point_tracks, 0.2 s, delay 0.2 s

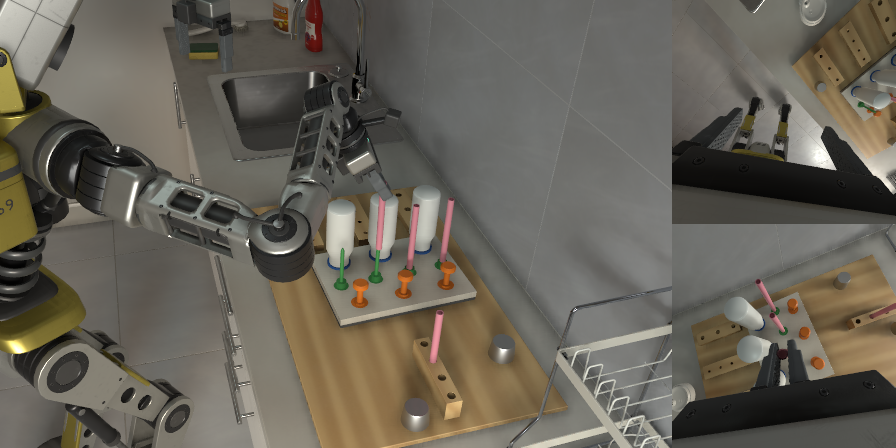R 87 -62 1298, 49 66 57, 14 58 -80, 12. L -252 -323 1383, -2 81 58, 77 39 -51, 110. Base. Camera 949, 2 -81 -58
0: (351.3, 140.7, 1.230)
1: (381.4, 184.3, 1.311)
2: (384.7, 193.8, 1.285)
10: (198.8, -6.9, 1.313)
11: (227.6, 64.6, 1.350)
12: (181.9, 46.3, 1.416)
base: (0.000, 0.000, 0.000)

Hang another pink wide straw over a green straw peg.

0: (349.8, 169.2, 1.264)
1: (379.2, 210.2, 1.344)
2: (382.3, 219.4, 1.320)
10: (198.9, -6.9, 1.313)
11: (227.6, 64.6, 1.350)
12: (182.0, 46.3, 1.416)
